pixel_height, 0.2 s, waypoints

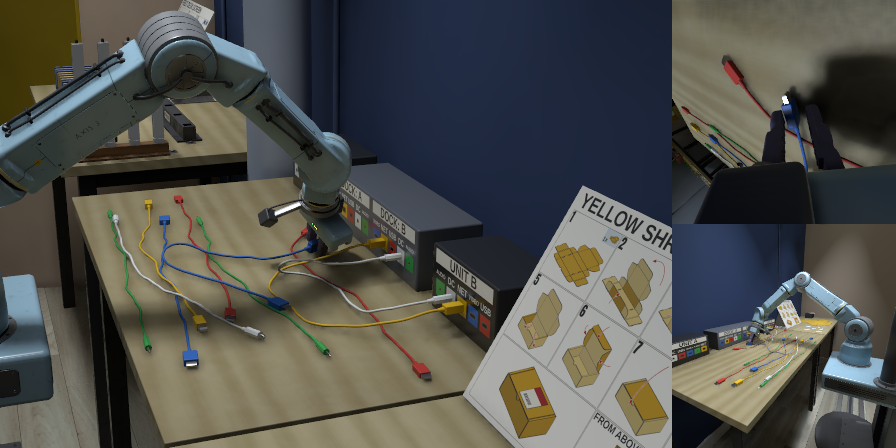R -36 579 1644, -11 84 52, 57 49 -66, 23. Base. Camera 608, 0 32 95, 100 0 0

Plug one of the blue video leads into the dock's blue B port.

R313237027500500500501 B500500500
